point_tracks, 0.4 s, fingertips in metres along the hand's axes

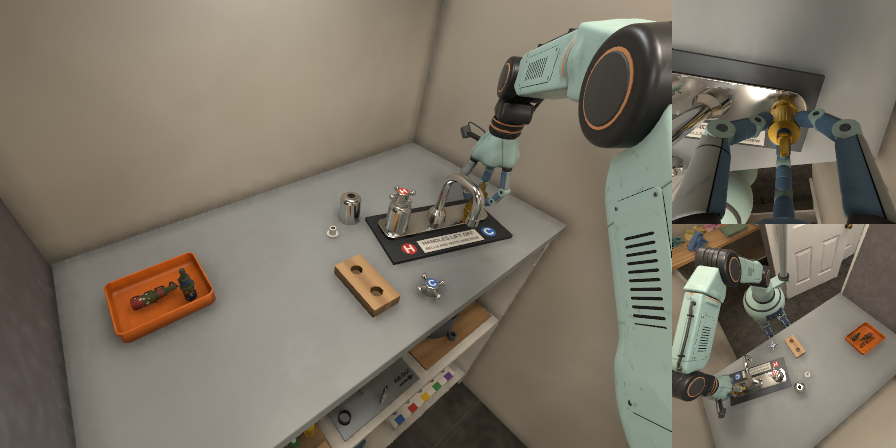R 327 -68 760, -6 76 64, 100 6 1, 30, tips 0 -22 147, 21 11 146, -21 11 146. Base. Camera 490, 5 -76 -64
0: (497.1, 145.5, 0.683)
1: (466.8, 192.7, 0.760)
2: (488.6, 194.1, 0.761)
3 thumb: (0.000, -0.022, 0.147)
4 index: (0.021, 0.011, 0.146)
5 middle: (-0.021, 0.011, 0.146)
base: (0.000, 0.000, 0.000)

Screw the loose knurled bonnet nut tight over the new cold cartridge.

0: (498.2, 145.5, 0.682)
1: (472.0, 189.5, 0.770)
2: (485.3, 197.1, 0.749)
3 thumb: (0.000, -0.007, 0.139)
4 index: (0.000, 0.002, 0.135)
5 middle: (-0.003, 0.001, 0.136)
